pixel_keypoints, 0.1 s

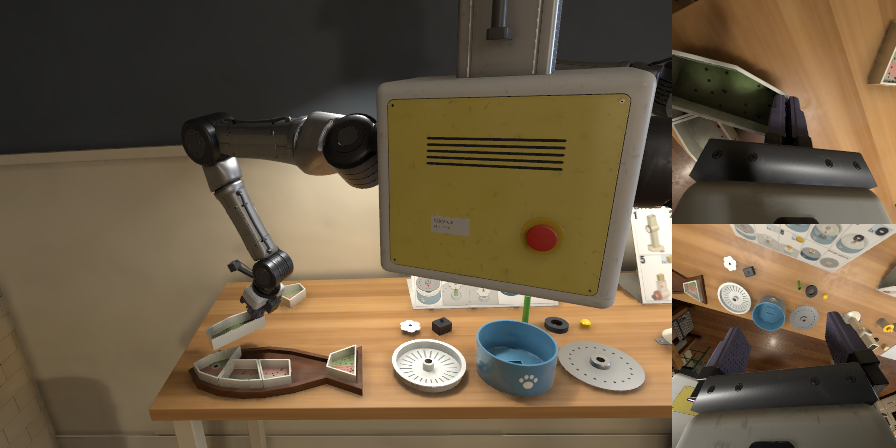R 430 -201 1052, -1 93 37, 91 -15 39, 94. L -210 228 1095, -36 70 62, 63 -31 72, 4. Base. Camera 690, -6 -94 -35

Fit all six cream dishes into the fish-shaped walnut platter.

R677305500 L436597468432634475426638483 B500500500
